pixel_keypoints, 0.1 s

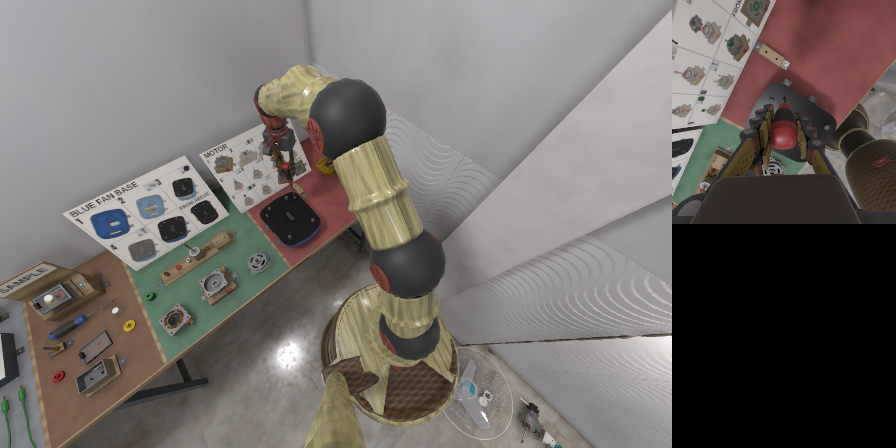R -186 -208 866, -1 49 87, 97 22 -12, 28. Camera 1704, 0 -50 -87

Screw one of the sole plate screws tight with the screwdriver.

R445382500448420495453417505
